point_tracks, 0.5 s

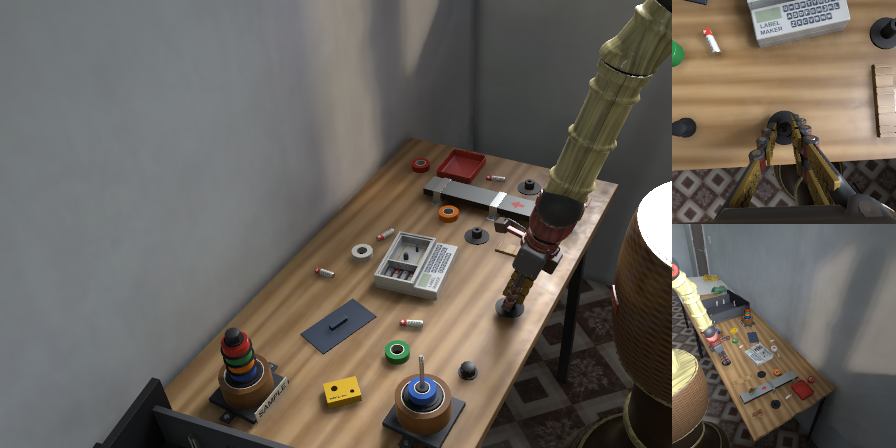R 367 154 1430, -12 68 73, 56 -56 61, 22. Base. Camera 1082, -11 -78 -61
0: (530.0, 260.1, 1.343)
1: (507.0, 303.2, 1.417)
2: (515.1, 290.6, 1.443)
base: (0.000, 0.000, 0.000)

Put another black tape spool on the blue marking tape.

0: (524.6, 227.4, 1.263)
1: (501.5, 274.7, 1.337)
2: (507.1, 264.1, 1.359)
